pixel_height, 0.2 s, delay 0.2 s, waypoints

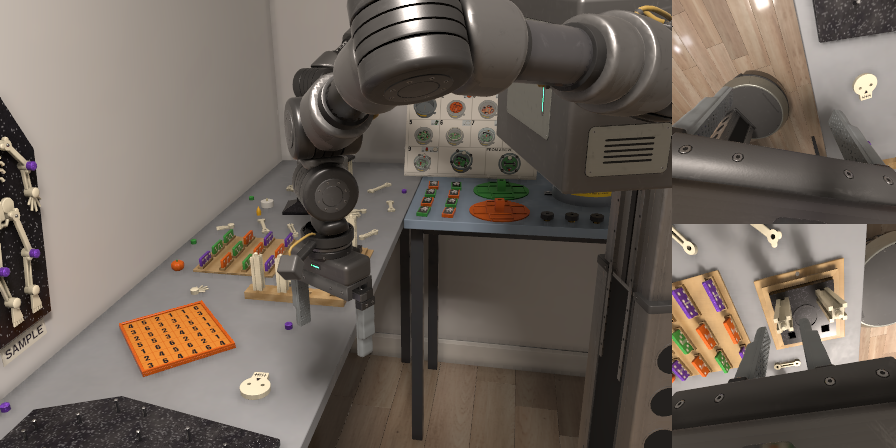R -52 526 1445, 0 100 0, 96 0 -26, 34. L -27 465 779, 0 100 0, -70 0 71, 110. Base. Camera 655, -2 37 93, 100 5 0

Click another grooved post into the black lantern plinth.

R313211138500500500500 L332330189 B500500500
